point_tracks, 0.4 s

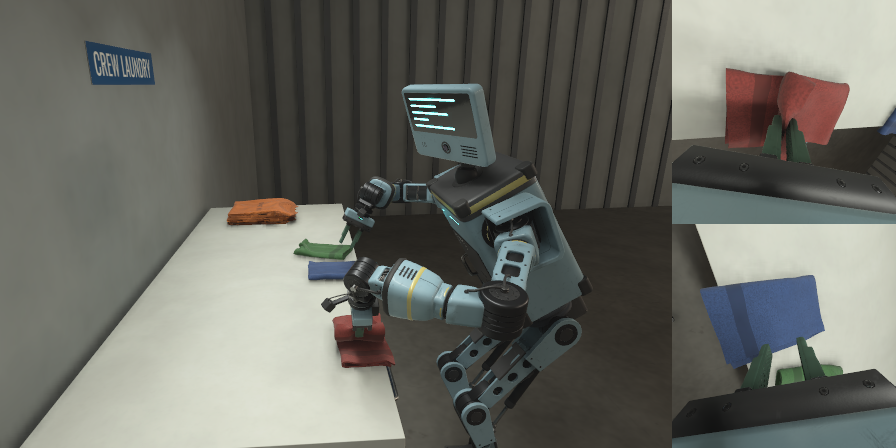R 43 71 1728, -44 89 13, -89 -41 -18, 36. L 60 279 1195, -1 75 66, -6 -66 75, 8. Base. Camera 1489, -2 -96 -29
0: (360.2, 213.4, 1.713)
1: (352.7, 244.5, 1.733)
2: (339.7, 238.6, 1.723)
10: (359.9, 299.9, 1.116)
11: (357.5, 324.7, 1.206)
12: (358.5, 333.7, 1.184)
base: (0.000, 0.000, 0.000)

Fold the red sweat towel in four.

10: (361.7, 313.3, 1.092)
11: (358.9, 336.6, 1.183)
12: (359.7, 345.3, 1.164)
